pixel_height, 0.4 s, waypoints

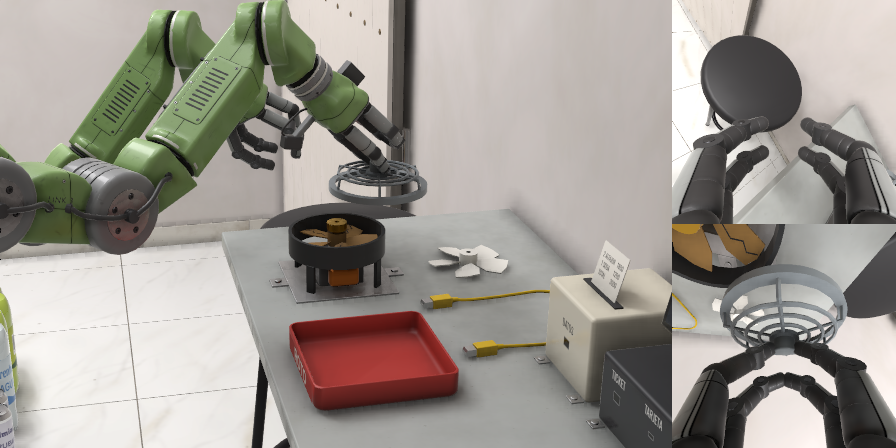R 66 463 1475, 62 72 32, -46 0 89, 16, tips 18 -15 146, 18 17 146, -18 5 141, -18 -5 141. L -84 512 1650, 57 75 34, 82 -47 -34, 34, tips 18 25 147, 18 -25 146, -18 -25 146, -18 25 146. Base. Camera 609, 0 36 93, 100 0 0

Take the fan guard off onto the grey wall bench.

R405171096501515499485t500531482i500456472m500471480r500529480 L281147097500500500501t500500499i500499500m500499500r500500500 B500500500
